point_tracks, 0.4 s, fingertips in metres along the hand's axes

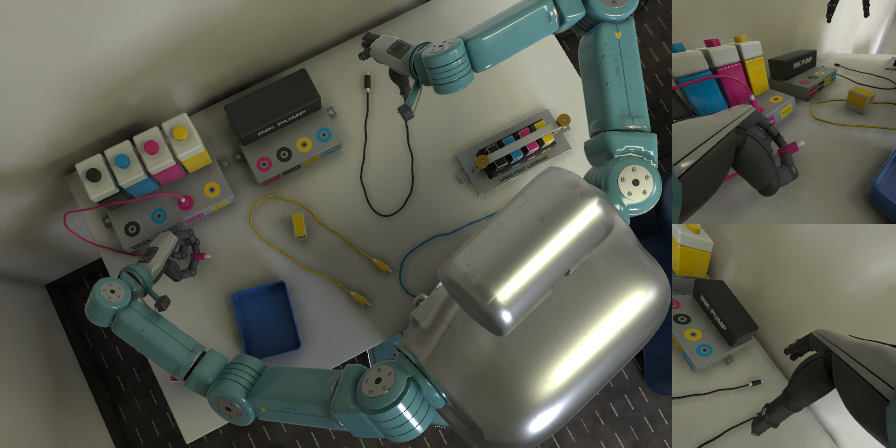R 92 -273 1287, 0 19 98, -67 -73 14, 96, tips 15 -12 123, 21 106 124, 4 106 125. L -273 65 1394, 57 16 81, -2 98 -18, 1, tips 18 -35 106, 18 -57 108, 7 -44 64. Base. Camera 1407, 0 -18 -98
0: (390.1, 45.8, 1.170)
1: (407.0, 96.4, 1.279)
2: (363.9, 52.3, 1.296)
3 thumb: (0.015, -0.012, 0.123)
4 index: (0.021, 0.106, 0.124)
5 middle: (0.004, 0.106, 0.125)
10: (150.3, 247.3, 1.298)
11: (197.2, 260.7, 1.392)
12: (197.9, 250.3, 1.396)
13 thumb: (0.018, -0.035, 0.106)
14 index: (0.018, -0.057, 0.108)
15 middle: (0.007, -0.044, 0.064)
base: (0.000, 0.000, 0.000)

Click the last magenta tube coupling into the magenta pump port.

0: (390.3, 45.8, 1.169)
1: (407.1, 96.4, 1.279)
2: (364.0, 52.3, 1.295)
10: (154.3, 231.0, 1.200)
11: (194.8, 243.8, 1.308)
12: (196.4, 233.2, 1.309)
13 thumb: (0.020, -0.052, 0.095)
14 index: (0.022, -0.039, 0.096)
15 middle: (0.007, -0.045, 0.063)
